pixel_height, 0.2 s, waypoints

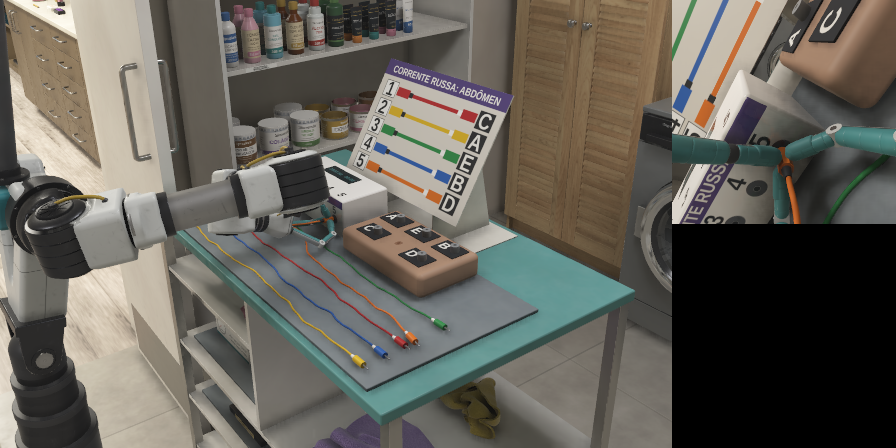R -30 787 1617, 79 31 53, -25 95 -17, 8, tips 0 -9 163, 9 3 167, -11 4 166. Base. Camera 832, -2 44 90, 100 4 0

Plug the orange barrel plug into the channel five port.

R337218045500501501513t500492505i506506500m496505501 B500499500
